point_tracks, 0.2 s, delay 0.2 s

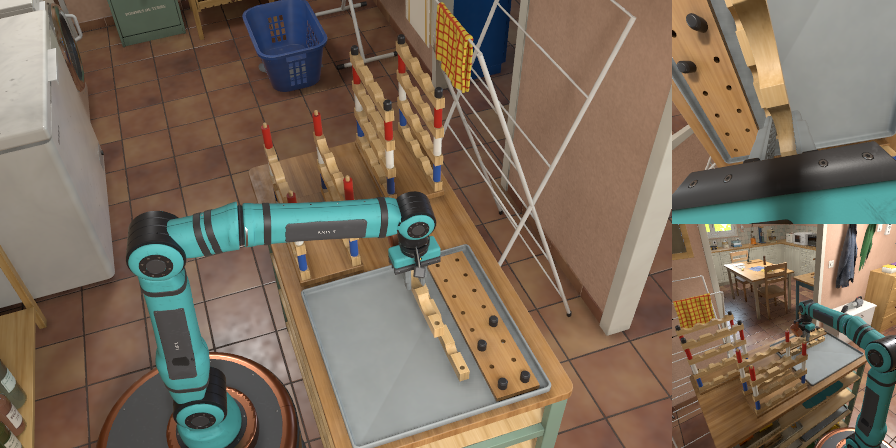R 188 138 1704, 9 70 71, -95 26 -14, 23. Base. Camera 2300, -8 -70 -71
0: (413.3, 247.0, 1.619)
1: (422.2, 278.5, 1.707)
2: (405.2, 283.5, 1.701)
base: (0.000, 0.000, 0.000)

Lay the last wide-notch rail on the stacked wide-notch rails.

0: (399.5, 200.2, 1.628)
1: (404.4, 235.0, 1.715)
2: (396.6, 237.2, 1.712)
